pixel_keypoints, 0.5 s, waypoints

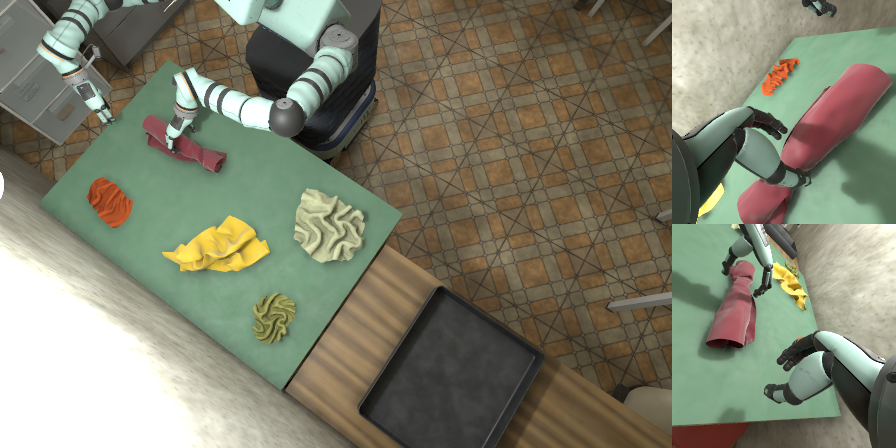R -653 -319 1273, 1 25 97, 42 88 -23, 31, tips 12 18 104, 18 61 105, 3 61 105. L -446 -250 1298, 1 25 97, 64 -75 18, 60, tips 13 -3 105, 18 -76 105, 4 -76 105. Base. Camera 1245, -1 -25 -97

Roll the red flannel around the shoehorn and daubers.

R251300500t500500501i500500501m500500500 L332325471358340474337373473t500500500i500500500m500500500
